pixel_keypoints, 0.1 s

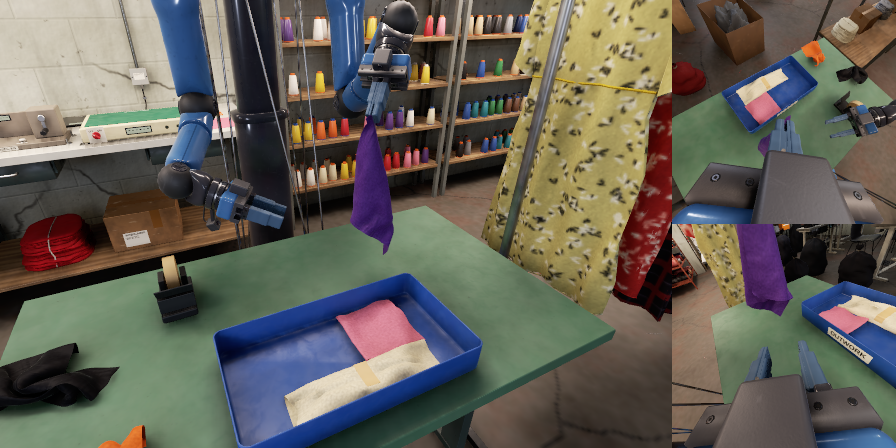R -128 -18 820, 93 33 17, -1 49 -87, 40. L 73 -213 718, -26 94 -24, -93 -18 33, 2. Base. Camera 548, -1 -87 -49

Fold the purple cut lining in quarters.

R395453501449473496444492496 L545257499530333495544334496 B500500500
